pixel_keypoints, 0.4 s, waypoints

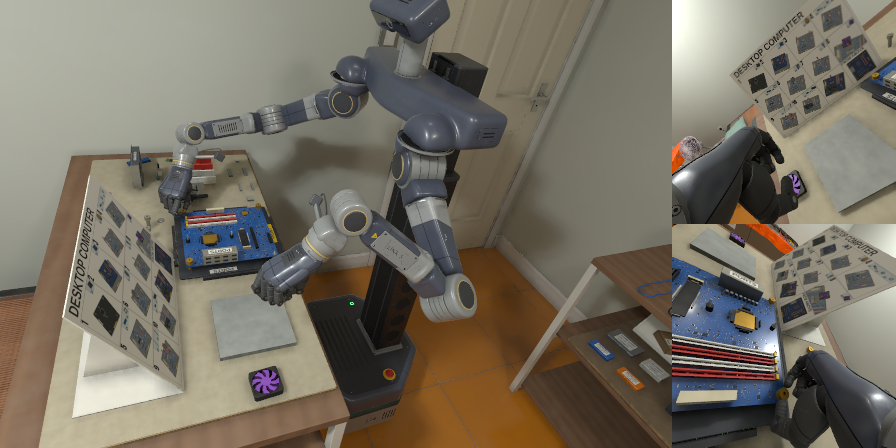R -459 -31 1236, -14 80 59, -17 56 -81, 9, tips 17 30 107, 18 64 108, 6 43 74, -10 41 66, -21 39 59. L -113 148 827, -14 80 58, 93 -10 36, 10, tips 18 -29 107, 17 -64 108, 6 -44 74, -10 -40 66, -22 -39 59. Base. Camera 797, 14 -80 -58

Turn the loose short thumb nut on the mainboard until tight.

R343431501349480498345486504t500504500i500496500m500500499r500500500l500500500 L447541500452606502435611499t500500500i500500500m500500500r500500500l500500500 B500500500
